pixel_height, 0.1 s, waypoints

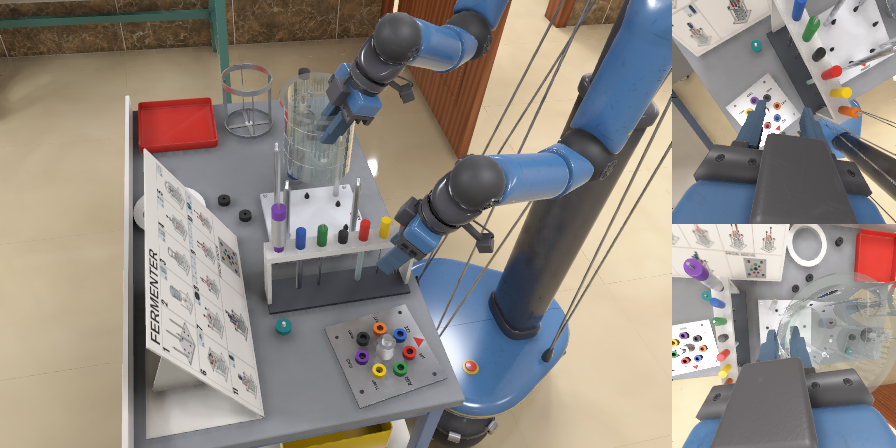R 28 654 866, -45 89 6, -36 -25 90, 19. L 147 735 653, -38 91 19, 44 0 90, 50. Base. Camera 959, 5 72 70, 100 -7 0

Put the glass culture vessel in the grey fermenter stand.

R325156246502500500481 L393252225500500500500 B500500500
